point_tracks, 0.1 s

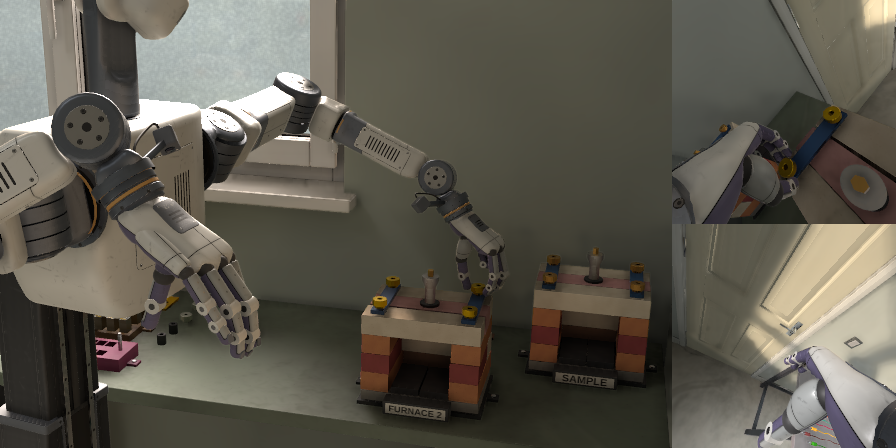R -138 105 1016, -1 95 30, 91 13 -39, 96, tips 15 -12 123, 21 106 124, 4 106 125, -13 107 122, -28 104 102. L 273 118 1928, -1 95 31, -83 -18 52, 29, tips 15 -24 124, 24 -69 125, 6 -69 125, -10 -40 66, -22 -39 59. Base. Camera 896, 0 -95 -30
0: (193.7, 213.6, 0.980)
1: (149.9, 317.6, 1.039)
2: (248.4, 337.0, 0.994)
3: (0.015, -0.012, 0.123)
4: (0.021, 0.106, 0.124)
5: (0.004, 0.106, 0.125)
6: (-0.013, 0.107, 0.122)
7: (-0.028, 0.104, 0.102)
10: (480.7, 225.1, 1.891)
11: (465.8, 281.9, 1.941)
12: (489.1, 287.2, 1.915)
13: (0.015, -0.024, 0.124)
14: (0.024, -0.069, 0.125)
15: (0.006, -0.069, 0.125)
16: (-0.010, -0.040, 0.066)
17: (-0.022, -0.039, 0.059)
base: (0.000, 0.000, 0.000)

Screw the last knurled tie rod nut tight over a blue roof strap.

0: (193.6, 213.6, 0.980)
1: (149.8, 317.7, 1.039)
2: (248.3, 337.0, 0.994)
10: (480.5, 224.7, 1.891)
11: (464.8, 282.9, 1.935)
12: (490.0, 285.9, 1.920)
13: (0.015, -0.025, 0.124)
14: (0.024, -0.068, 0.125)
15: (0.006, -0.068, 0.125)
17: (-0.021, -0.039, 0.059)
